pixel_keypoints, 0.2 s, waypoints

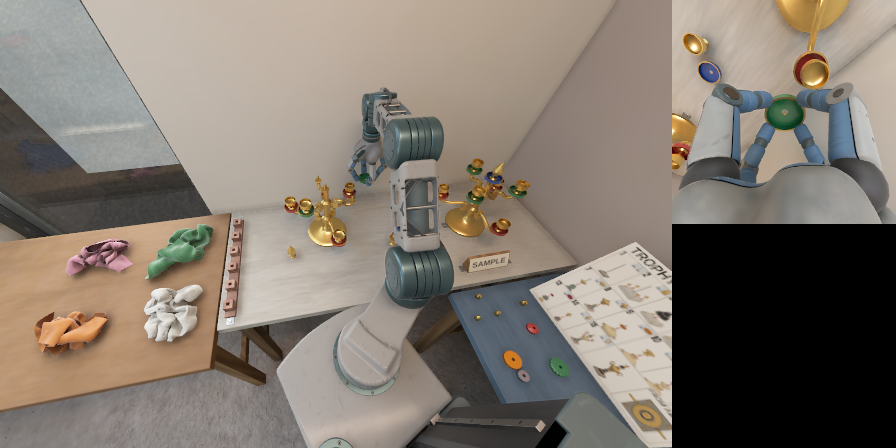R 116 -182 894, 0 63 78, -17 -77 62, 49, tips 0 -33 157, 36 0 157, 0 34 157, -32 0 157. Base. Head -33 51. Camera 1549, 0 -63 -77

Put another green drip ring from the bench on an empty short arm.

R502366431501420440502406434t500511496i482500493m500483493r519500492 B500500500 E504500
